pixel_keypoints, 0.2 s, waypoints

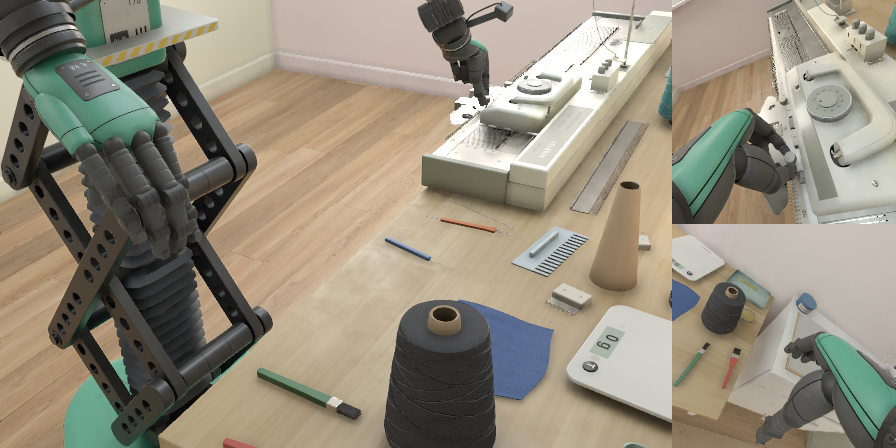R -168 -10 627, 3 87 50, 79 28 -54, 96, tips 15 -12 123, 21 106 124, 4 106 125, -13 107 122, -28 104 102. L 282 -244 1411, 27 88 40, -35 47 -81, 3, tips 15 -35 124, 16 -60 125, 6 -44 65, -10 -42 58, -22 -41 52. Camera 586, -4 -87 -50

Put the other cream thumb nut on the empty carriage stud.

R278278500 L633218501645311503646307499t500494498i501505499m500500500r500500500l500500500
